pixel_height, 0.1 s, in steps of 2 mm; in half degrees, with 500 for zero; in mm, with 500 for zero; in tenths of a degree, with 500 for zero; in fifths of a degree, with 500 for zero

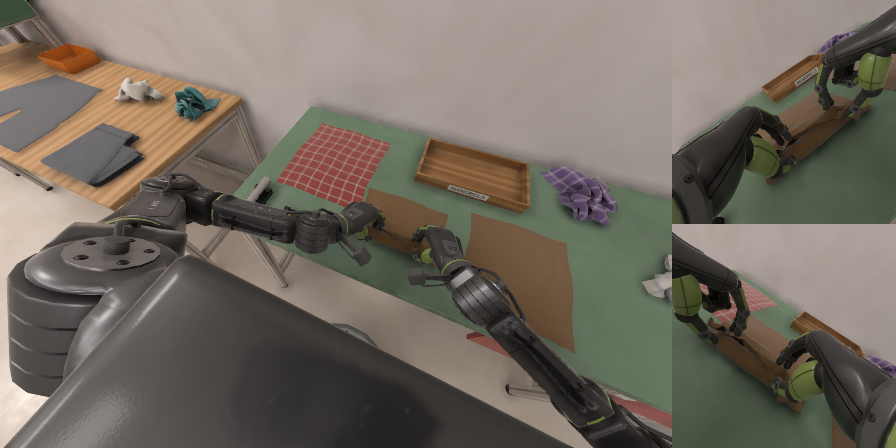R 209 522 257, -16 92 35, 18 -32 93, 22, tips 15 28 125, 23 65 125, 6 66 125, -10 40 66, -21 39 59. L 99 522 301, 36 93 10, -60 31 -74, 22, tips 15 -28 125, 24 -65 125, 6 -65 125, -10 -40 66, -22 -39 60. Base. Head 25 58. Camera 1428, 0 85 53, 100 0 0

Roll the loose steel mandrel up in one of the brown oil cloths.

R415247450t500500500i500500500m500500500r500500500l500500500 L371232450500500500499t500500500i500500500m500500499r500499500l500500501 B500500500 E499500
